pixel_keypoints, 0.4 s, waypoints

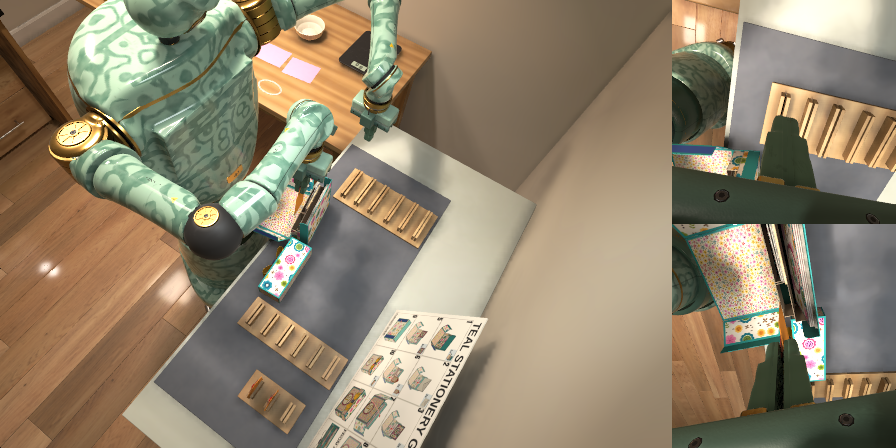R -82 -87 976, -15 54 83, 91 40 -9, 3. L 89 -239 1119, -7 45 89, 83 52 -20, 0. Base. Camera 1875, 7 -46 -89

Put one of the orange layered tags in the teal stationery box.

R470423569463466562469469563 L539320500 B500500500
